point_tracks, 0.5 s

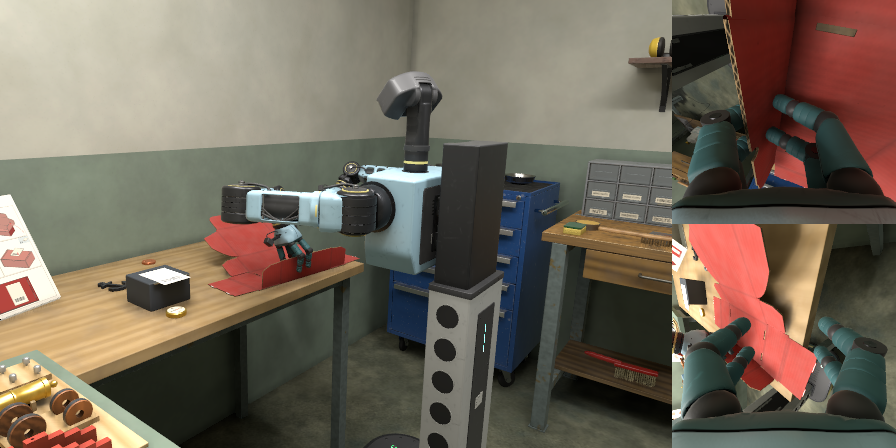R -59 -16 1844, -56 79 -25, 33 49 80, 70, tips 19 -42 132, 19 44 131, -19 44 131, -19 -43 131. L -115 130 1546, 32 93 18, -77 15 62, 0, tips 19 -4 127, 19 -18 129, -19 -24 130, -19 -13 121. Base. Camera 508, 2 -97 -22
0: (337.0, 192.9, 1.875)
1: (314.1, 212.3, 1.808)
2: (323.0, 224.7, 1.880)
3: (0.019, -0.042, 0.132)
4: (0.019, 0.044, 0.131)
5: (-0.019, 0.044, 0.131)
6: (-0.019, -0.043, 0.131)
10: (283.7, 229.2, 1.524)
11: (294.7, 266.1, 1.552)
12: (299.5, 265.5, 1.540)
13: (0.019, -0.004, 0.127)
14: (0.019, -0.018, 0.129)
15: (-0.019, -0.024, 0.130)
16: (-0.019, -0.013, 0.121)
base: (0.000, 0.000, 0.000)

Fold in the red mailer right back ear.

0: (324.2, 218.3, 1.814)
1: (297.2, 238.8, 1.781)
2: (301.6, 243.9, 1.823)
3: (0.019, -0.025, 0.129)
4: (0.019, 0.022, 0.129)
5: (-0.019, 0.022, 0.129)
6: (-0.019, -0.021, 0.129)
10: (284.8, 229.4, 1.520)
11: (295.2, 266.3, 1.551)
12: (300.0, 265.9, 1.539)
13: (0.019, -0.014, 0.121)
14: (0.019, 0.014, 0.109)
15: (-0.019, 0.006, 0.117)
16: (-0.019, -0.030, 0.106)
